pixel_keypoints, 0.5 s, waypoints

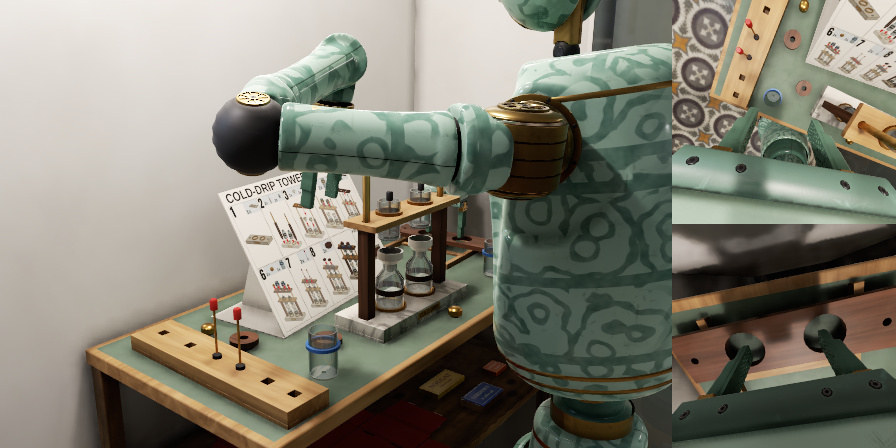R 289 16 1832, 2 96 27, 79 15 -59, 84. L -26 -47 1105, -13 93 36, 50 -25 83, 65. Base. Camera 564, -2 -96 -27

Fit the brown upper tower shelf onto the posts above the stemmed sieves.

R608455503590515504624525504 L492346500
